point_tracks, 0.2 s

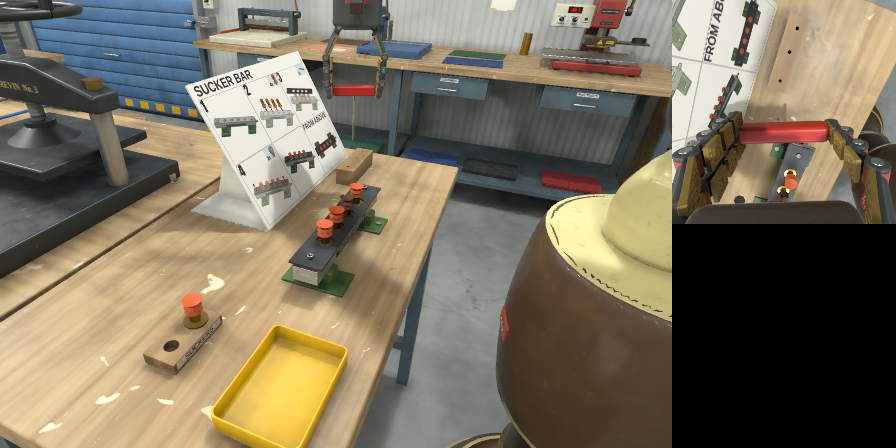R 38 -282 866, -1 84 54, 100 2 -1, 89. Camera 445, 2 -85 -53
0: (355.5, 25.6, 0.801)
1: (327.3, 88.0, 0.866)
2: (379.1, 89.0, 0.865)

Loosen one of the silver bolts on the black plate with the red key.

0: (360.3, 26.0, 0.771)
1: (336.4, 88.5, 0.852)
2: (379.7, 94.6, 0.815)
